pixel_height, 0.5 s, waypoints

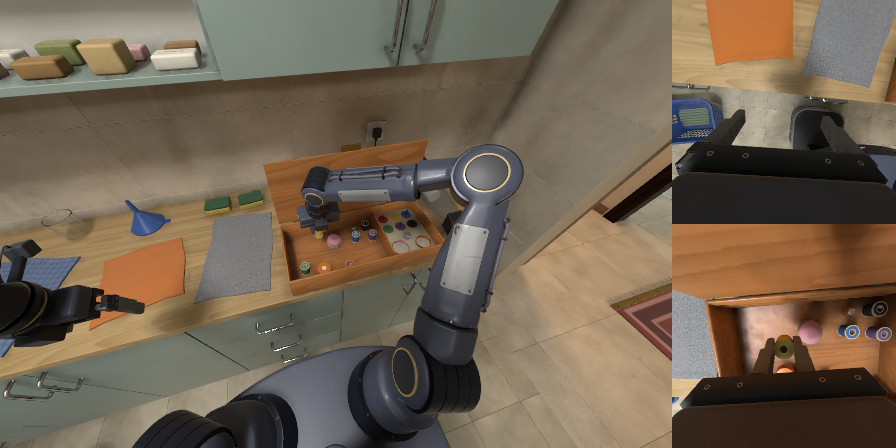R -55 541 456, -8 97 25, 96 0 28, 25. L -443 436 148, -7 97 25, 96 0 29, 110. Base. Head -16 49. Camera 657, 0 75 66, 100 0 0

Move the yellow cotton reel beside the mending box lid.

R372208131500500500497 L101316221500500500500
